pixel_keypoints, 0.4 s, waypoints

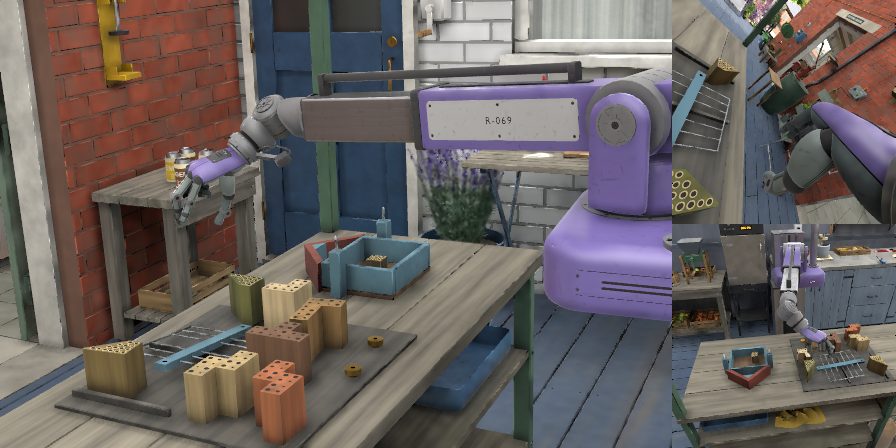R -248 -12 1769, -27 92 30, -81 -5 -58, 62, tips 15 9 122, 23 86 123, 6 86 123, -8 31 78, -18 32 70. Base. Camera 674, -5 -96 -28

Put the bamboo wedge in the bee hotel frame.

R395446498411532503382550490t500500500m500500500r500500500l501500500
